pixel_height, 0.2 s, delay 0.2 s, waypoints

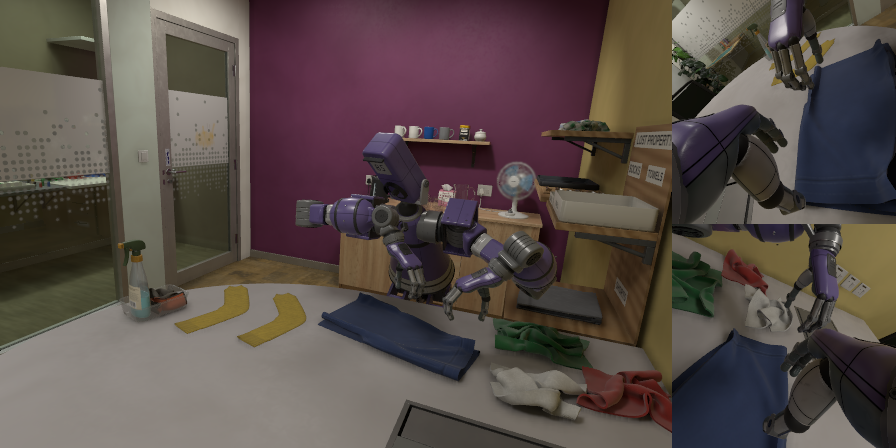R 231 446 1125, -1 100 1, 57 1 -82, 63, tips 15 8 125, 21 86 125, 4 87 125, -13 87 122. L 360 453 984, -3 100 1, 99 4 -14, 64, tips 15 -8 125, 21 -87 126, 4 -86 125, -13 -87 122. Base. Camera 617, 1 22 97, 100 -4 0

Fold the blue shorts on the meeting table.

R433295162500480500499t500499500i500499500m500499500r500500500 L463319150500524502497t500498500i500502500m500501500r500500500 B499500500
